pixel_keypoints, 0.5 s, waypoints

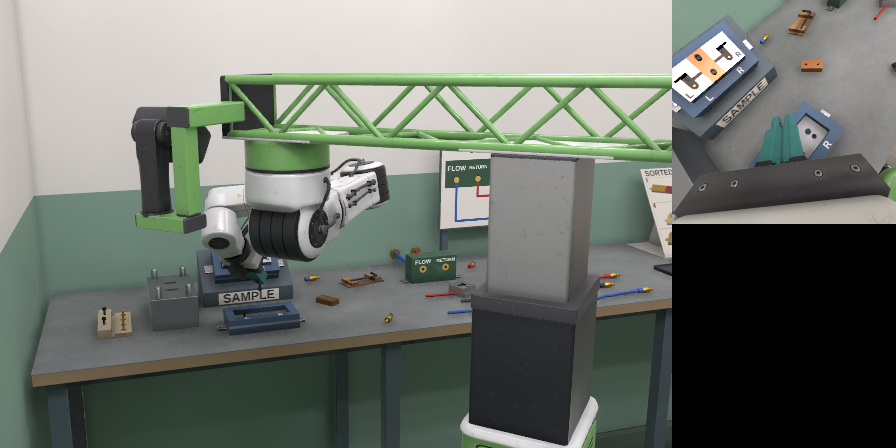R -185 128 1783, 31 51 80, 91 9 -41, 5. Base. Camera 1455, -1 -98 -22

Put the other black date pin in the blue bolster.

R418562503437595501442597502 B500500500
